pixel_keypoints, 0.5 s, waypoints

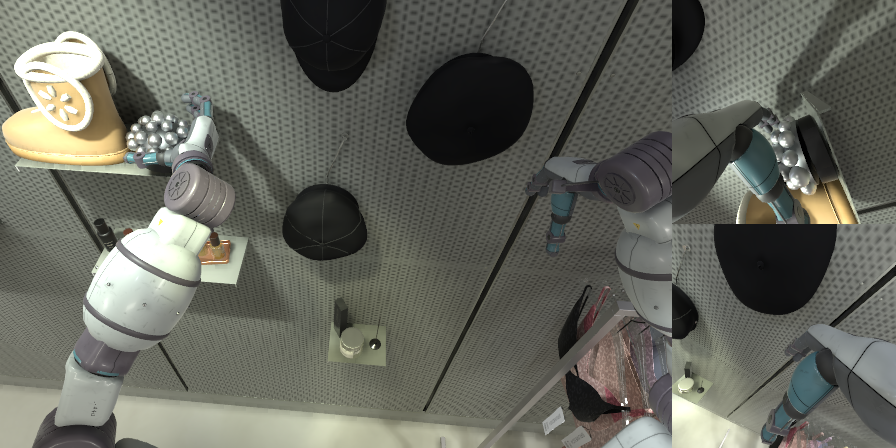R 385 -15 816, -2 64 77, 8 -76 64, 119, tips 21 -14 152, 30 130 154, 6 130 155. L -339 -184 862, -85 -32 42, -51 72 -48, 119, tips 22 25 146, 30 -140 148, 6 -141 148. Camera 2473, 2 -66 -75

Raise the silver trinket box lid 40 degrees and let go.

R733415500715531500698447500t500500500 L363398508296402518347335502t499498501i500502501m500502501
